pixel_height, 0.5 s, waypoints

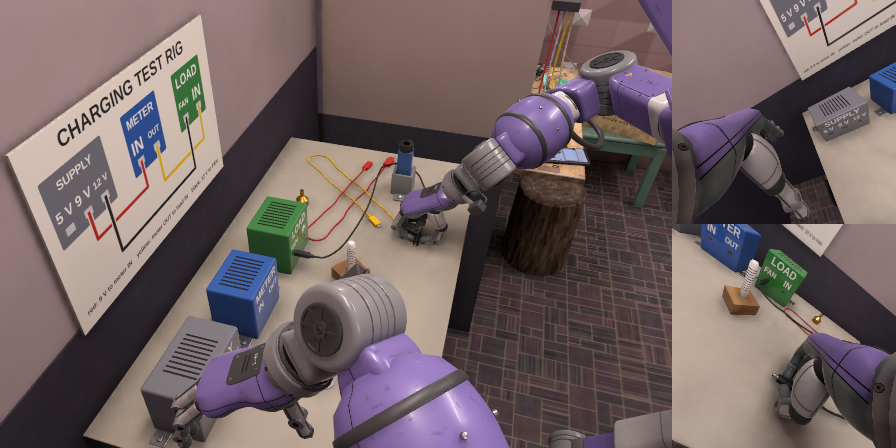R 158 736 837, 0 100 0, -95 0 32, 2, tips 17 33 107, 18 58 108, 6 43 74, -10 40 66. L -91 540 329, 0 100 1, 99 0 -12, 96, tips 15 12 123, 21 -106 124, 4 -106 125, -13 -107 122. Base. Camera 732, 0 64 77, 100 0 0

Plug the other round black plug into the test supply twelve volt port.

R416242000500500500498t501505496i501495497m500500497r500500497 L248421192 B500500500
